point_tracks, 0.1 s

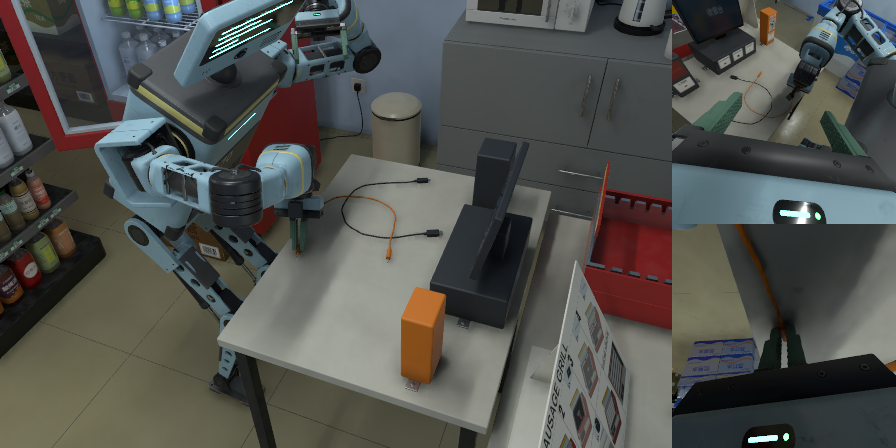R -89 51 1456, -1 97 24, 99 5 -16, 9. L -37 -421 1507, 9 93 -34, -100 9 -1, 110. Base. Camera 979, -6 -77 -64
0: (298.0, 195.2, 1.426)
1: (292.1, 243.6, 1.458)
2: (304.0, 244.3, 1.453)
10: (316.0, 15.5, 1.548)
11: (294.1, 57.1, 1.506)
12: (345.9, 52.4, 1.508)
base: (0.000, 0.000, 0.000)

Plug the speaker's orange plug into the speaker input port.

0: (296.6, 190.5, 1.413)
1: (293.1, 239.6, 1.445)
2: (301.3, 239.9, 1.442)
